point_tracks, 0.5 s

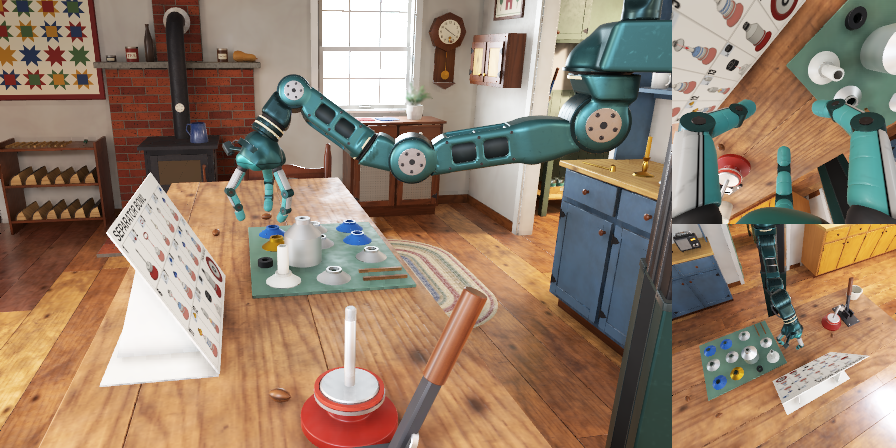R -148 -26 1093, -1 95 31, 90 -13 41, 76, tips 0 -46 153, 40 23 152, -40 23 153. Base. Camera 525, 0 -95 -31
0: (260.2, 151.8, 1.056)
1: (239.5, 212.8, 1.073)
2: (284.4, 207.4, 1.112)
3: (0.000, -0.046, 0.153)
4: (0.040, 0.023, 0.152)
5: (-0.040, 0.023, 0.153)
base: (0.000, 0.000, 0.000)

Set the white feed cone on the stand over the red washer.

0: (259.7, 152.1, 1.054)
1: (238.9, 213.3, 1.071)
2: (284.1, 207.7, 1.110)
5: (-0.040, 0.024, 0.153)
base: (-0.009, 0.001, -0.161)
